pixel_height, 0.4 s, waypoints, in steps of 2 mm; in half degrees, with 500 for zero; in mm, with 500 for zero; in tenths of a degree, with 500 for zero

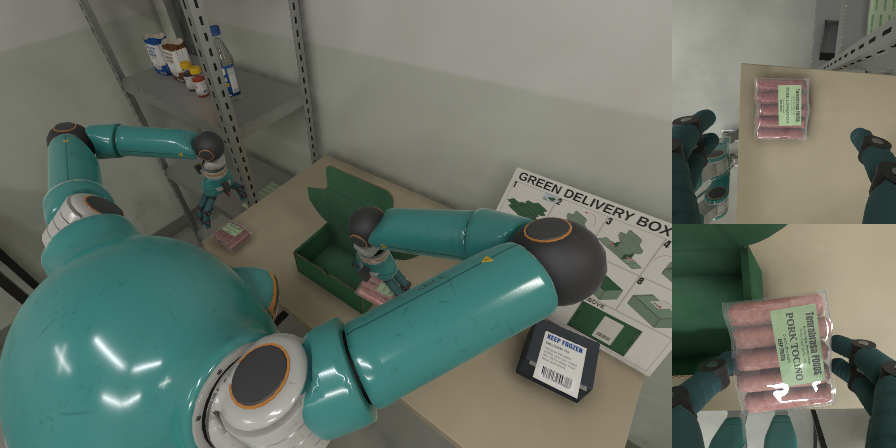R 55 668 480, 13 98 17, 77 0 -64, 81, tips 0 -50 145, 12 47 146, -12 49 146. L -378 668 776, -16 98 13, 64 0 77, 121, tips 0 70 146, 12 -68 147, -12 -68 147. Base. Camera 1573, -5 70 72, 100 7 0

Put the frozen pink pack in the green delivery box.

R340249449501501501485t500522498i500477498m500486500 L223208452500500500500t500499500i500500500m500500500 B500500500
